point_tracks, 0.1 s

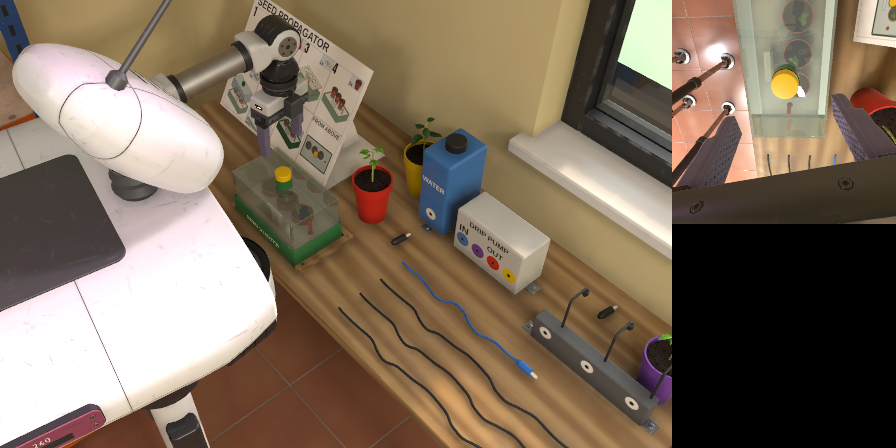R -107 -165 1479, -2 72 70, 63 -53 56, 80. Base. Camera 1217, -2 -68 -74
0: (278.2, 86.8, 1.395)
1: (262.7, 150.7, 1.451)
2: (297.2, 126.7, 1.507)
base: (0.000, 0.000, 0.000)

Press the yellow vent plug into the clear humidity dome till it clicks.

0: (277.9, 73.1, 1.376)
1: (262.2, 138.4, 1.432)
2: (297.2, 114.5, 1.488)
